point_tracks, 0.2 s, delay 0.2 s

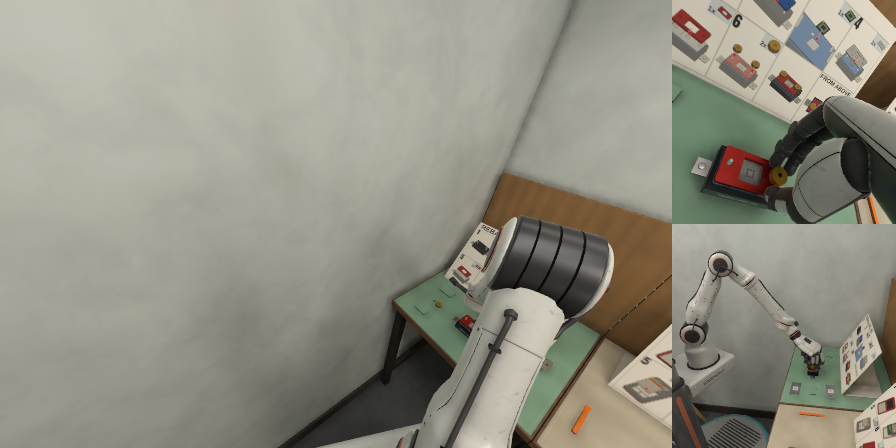R 530 376 830, 3 83 55, 94 -21 26, 23, tips 21 42 177, 34 86 178, 9 87 178, -14 57 94, -30 55 85. Base. Camera 840, 0 -83 -56
0: (496.4, 307.8, 0.763)
1: (479.7, 331.2, 0.824)
2: (489.3, 327.2, 0.835)
3: (0.021, 0.042, 0.177)
4: (0.034, 0.086, 0.178)
5: (0.009, 0.087, 0.178)
6: (-0.014, 0.057, 0.094)
7: (-0.030, 0.055, 0.085)
base: (0.000, 0.000, 0.000)

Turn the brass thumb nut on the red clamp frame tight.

0: (496.7, 308.2, 0.761)
1: (481.1, 330.7, 0.825)
2: (487.7, 327.6, 0.834)
3: (0.022, 0.052, 0.175)
4: (0.033, 0.081, 0.177)
5: (0.009, 0.082, 0.177)
6: (-0.014, 0.057, 0.091)
7: (-0.030, 0.056, 0.082)
